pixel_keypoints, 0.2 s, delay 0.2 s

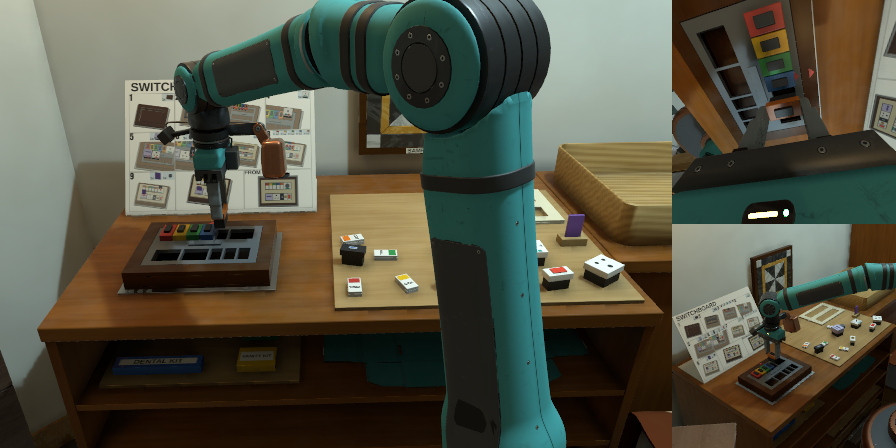R -218 -33 1033, 1 89 45, -2 -45 89, 44. Camera 1318, -1 -89 -46

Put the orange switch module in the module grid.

R376387504381488508386470500
